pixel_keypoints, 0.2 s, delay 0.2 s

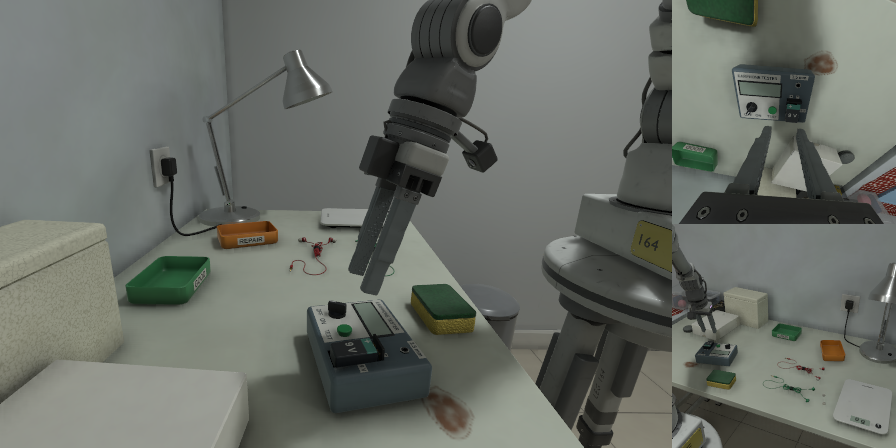R 31 51 380, -32 92 20, 23 29 -93, 36. Camera 1019, 2 -96 -28

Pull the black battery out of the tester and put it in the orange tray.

R568463480517607477534647474
